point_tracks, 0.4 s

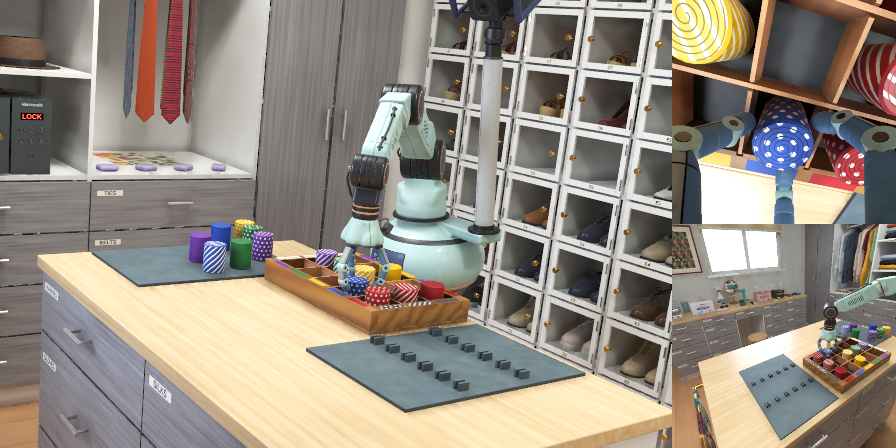R 48 130 1988, -10 97 21, 33 24 -91, 60, tips 0 -38 146, 33 19 146, -33 19 146. Base. Camera 601, 10 -97 -20
0: (362.3, 229.2, 1.962)
1: (350.3, 276.1, 2.025)
2: (362.8, 286.6, 1.952)
3: (0.000, -0.038, 0.146)
4: (0.033, 0.019, 0.146)
5: (-0.033, 0.019, 0.146)
base: (0.000, 0.000, 0.000)

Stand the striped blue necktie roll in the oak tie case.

0: (363.0, 223.0, 1.960)
1: (350.7, 269.9, 2.023)
2: (363.8, 280.7, 1.947)
3: (0.000, -0.040, 0.147)
4: (0.034, 0.020, 0.147)
5: (-0.034, 0.020, 0.146)
